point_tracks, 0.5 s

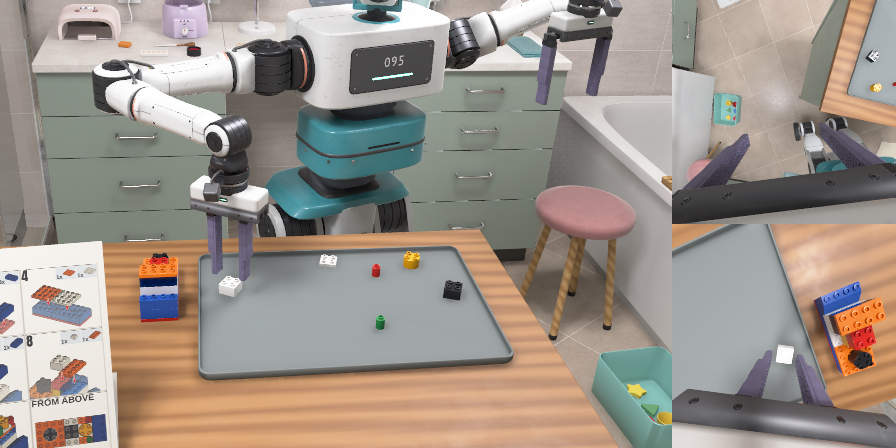R -190 81 1479, -4 88 48, -93 -21 30, 44. L 475 -268 1676, -5 88 48, -87 20 -45, 128. Base. Camera 838, 5 -88 -48
0: (228.7, 209.1, 1.422)
1: (245.7, 271.8, 1.470)
2: (214.2, 263.9, 1.489)
10: (577.6, 34.5, 1.619)
11: (539.3, 97.0, 1.643)
12: (592.8, 87.8, 1.710)
base: (0.000, 0.000, 0.000)

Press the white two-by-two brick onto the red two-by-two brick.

0: (228.2, 217.9, 1.431)
1: (245.1, 280.0, 1.479)
2: (214.0, 272.1, 1.498)
10: (577.7, 34.5, 1.619)
11: (539.4, 97.0, 1.643)
12: (592.9, 87.9, 1.710)
